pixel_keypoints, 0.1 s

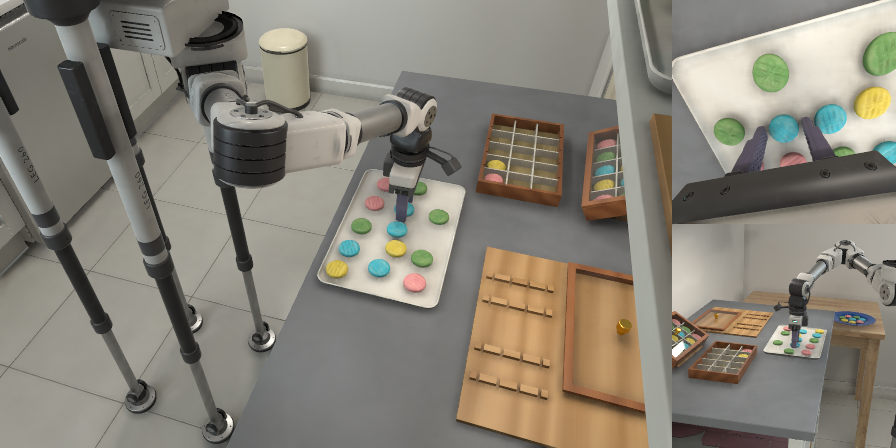R 138 -37 1099, 2 72 69, -31 66 -68, 49. Base. Camera 758, -2 -72 -69

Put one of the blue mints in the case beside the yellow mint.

R572400500570457497564485503
